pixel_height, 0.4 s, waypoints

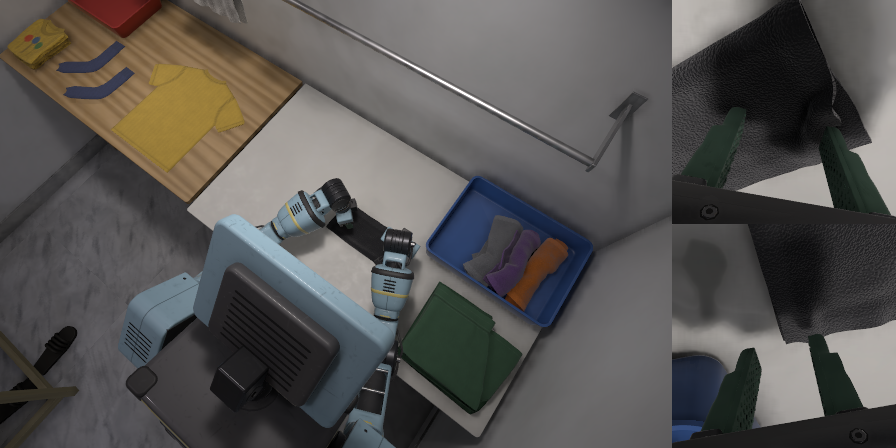R 163 1207 377, 19 94 28, -82 -1 58, 37. L -14 1234 484, 16 99 3, -16 0 99, 56. Base. Camera 1267, -4 94 35, 100 5 0

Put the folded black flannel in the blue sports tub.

R402242059 L347214055500500500500 B500500500
